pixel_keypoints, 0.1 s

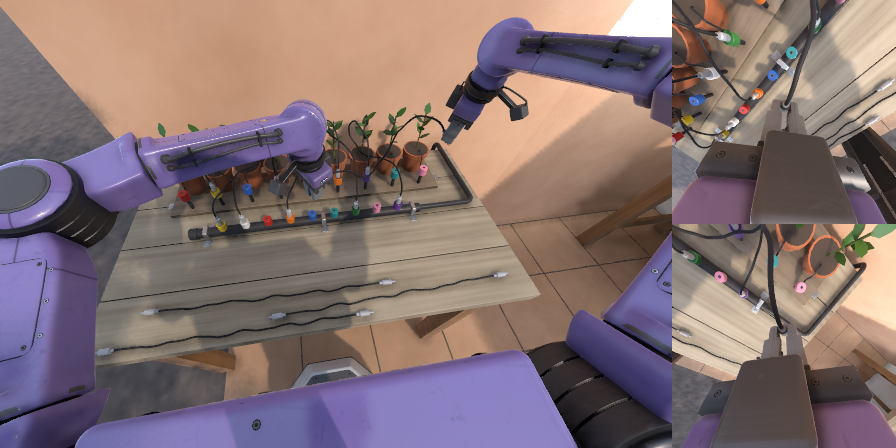R 288 -225 610, -3 36 93, 53 -79 32, 12. L -53 -80 597, 1 39 92, 64 70 -30, 12. Base. Camera 658, 0 -57 -82

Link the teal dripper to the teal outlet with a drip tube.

R630301529597358531601352524 L472405521487445526482438520 B500500500
